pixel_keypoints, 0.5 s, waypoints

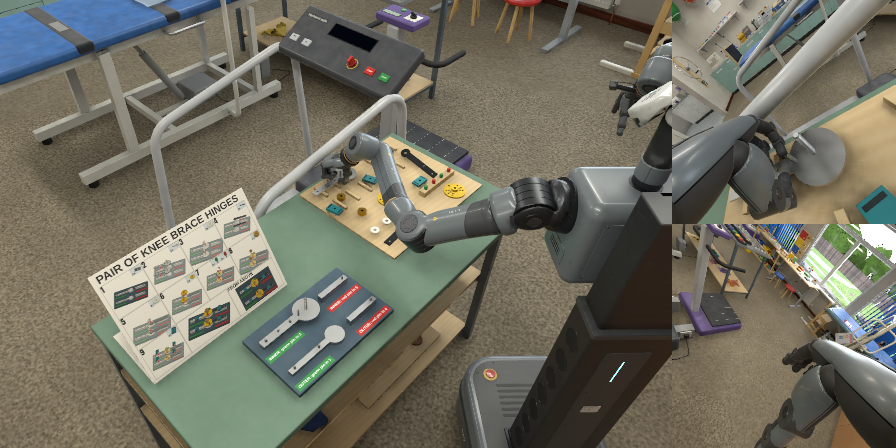R 819 -299 1527, 0 72 69, 34 -66 68, 96, tips 17 -13 122, 29 106 123, 6 107 125, -18 107 121. L 0 -144 1761, -1 72 70, 83 39 -39, 9, tips 17 -29 107, 26 -66 108, 6 -44 74, -13 -40 66. Base. Camera 1142, 0 -72 -70

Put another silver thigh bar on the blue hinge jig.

R797288500781360500780329500 L499390500502435501496433499t501495498i500504499m500500497r500500497
